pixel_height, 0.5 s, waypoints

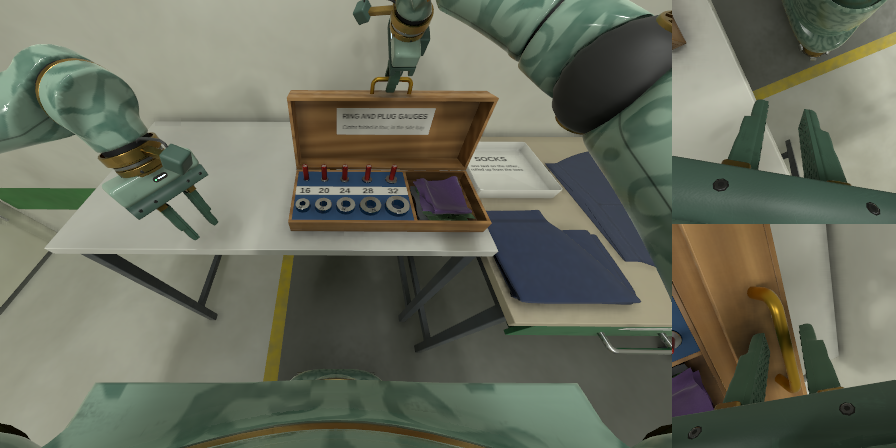R 127 229 576, 0 89 46, 0 -46 89, 27. L -237 320 227, 21 97 -15, -58 -1 -82, 28. Base. Head 0 54. Camera 479, 0 81 58, 100 0 0

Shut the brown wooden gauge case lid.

R390079250500500500488 B500500500 E500500
